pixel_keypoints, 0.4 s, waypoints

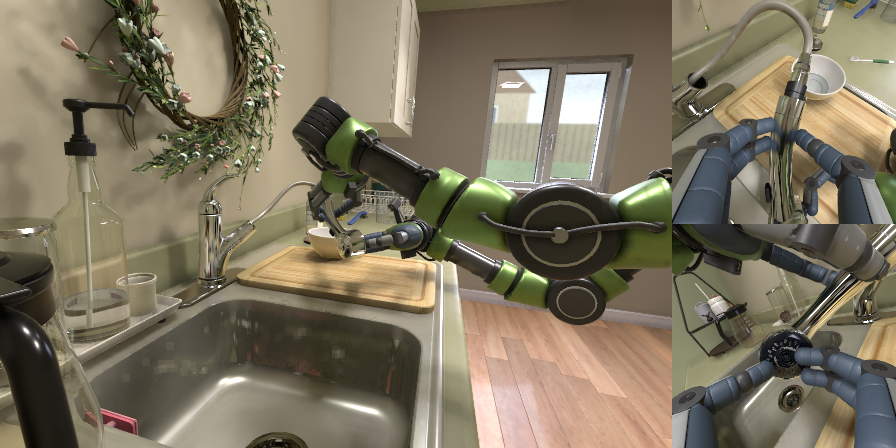R 47 43 678, -86 14 -49, -47 16 87, 22, tips 0 -18 129, 12 19 130, -12 23 130. L -13 -25 736, -27 56 79, 94 -3 34, 20, tips 0 19 145, 12 -17 146, -12 -19 146. Camera 468, 4 -98 -18

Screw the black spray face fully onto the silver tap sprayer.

R568509528537531510518524527t500488501i500509501m500505501 L510425499500481496488481503t500471486i500525488m500529485
